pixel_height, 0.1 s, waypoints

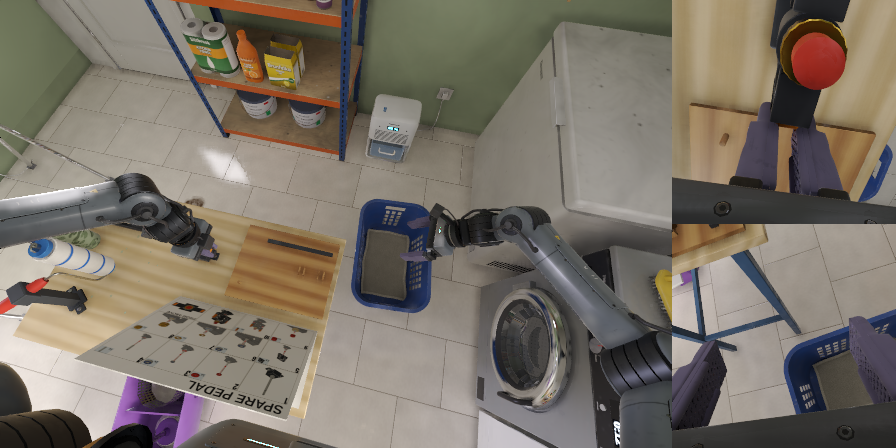R 210 751 242, -64 76 12, 30 11 95, 94. L -352 741 212, -1 100 0, 23 0 97, 15. Base. Camera 845, 0 93 36, 100 0 0

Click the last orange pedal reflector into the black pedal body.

R409239095 L210250092500500500492 B500500500
